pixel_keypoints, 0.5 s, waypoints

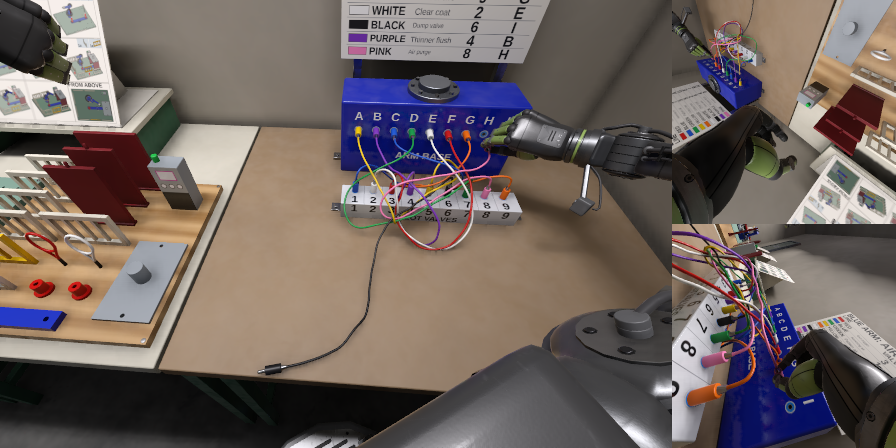R 327 -165 644, -29 -15 95, -87 -38 -32, 2, tips 16 34 124, 16 57 126, 7 45 62, -10 43 56, -22 42 51. L -406 -216 418, -37 -15 92, -84 -37 -40, 14, tips 15 -26 124, 15 -68 126, 6 -43 74, -10 -40 66, -21 -39 60. Base. Head -26 49. Camera 505, 0 -66 -75

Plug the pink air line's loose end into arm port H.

R704362514654376510649371513t501514496i502487495m500500500r500500500l501499500 L147207498193255501219274497t501501500i500500500m500500500r500500500l500500500 B500500500 E501500
